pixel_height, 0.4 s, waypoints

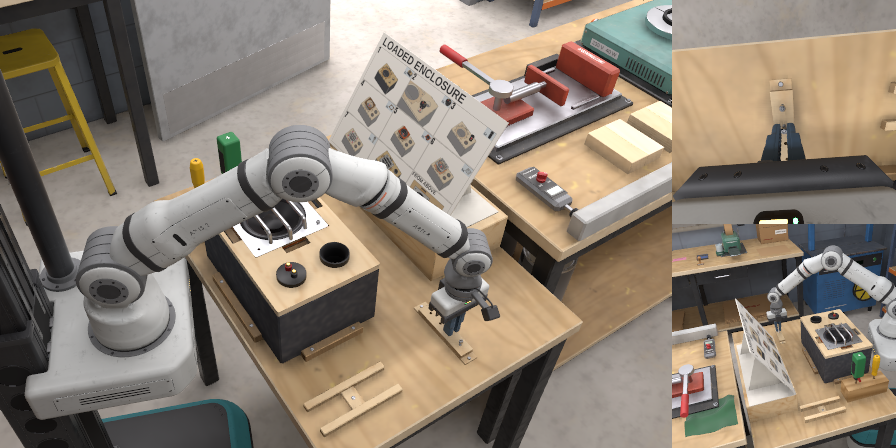R 261 1105 830, 0 100 0, -84 0 -55, 8. Base. Camera 1143, 1 70 71, 100 -2 0

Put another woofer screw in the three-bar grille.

R440278170500500500492 B500500500
